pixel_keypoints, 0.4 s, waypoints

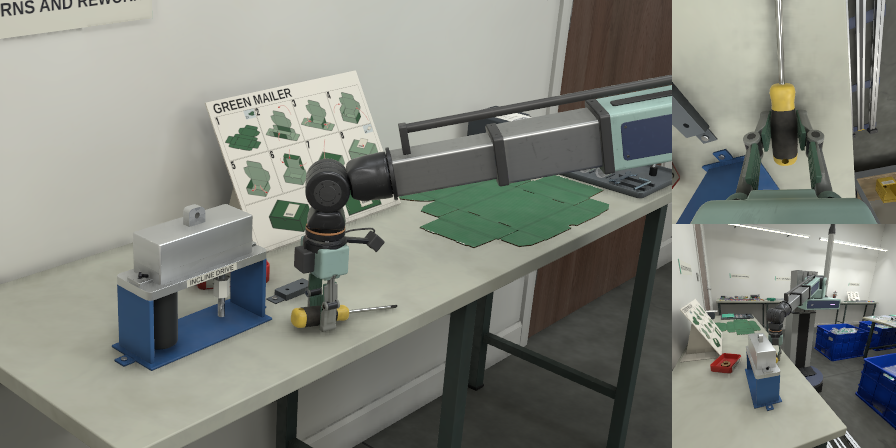R -24 151 1713, -5 93 37, 51 34 -79, 30. Camera 1581, 5 -93 -38

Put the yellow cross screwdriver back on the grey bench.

R488536500475623503494648497
